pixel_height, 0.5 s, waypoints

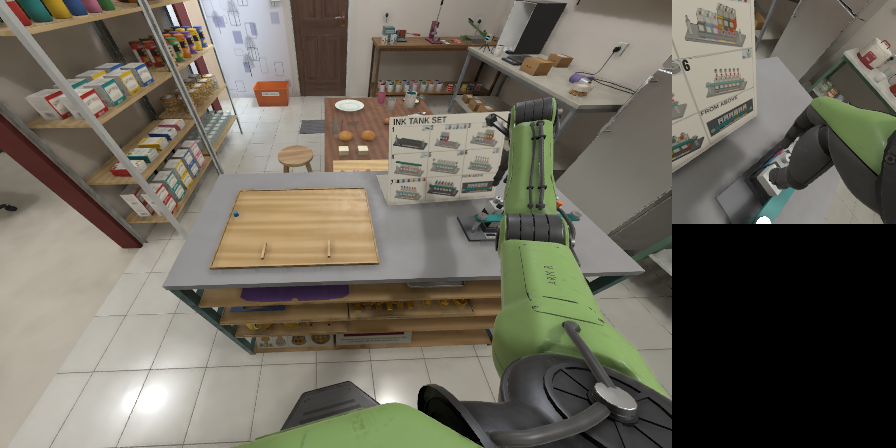R 497 414 541, -8 100 -5, 91 9 40, 19, tips 15 23 125, 15 70 126, 6 43 72, -10 40 66. Base. Camera 584, 0 75 66, 100 0 0

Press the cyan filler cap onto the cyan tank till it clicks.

R447177154486453507499t500500500i500500500m500500502r500500500 B500500500
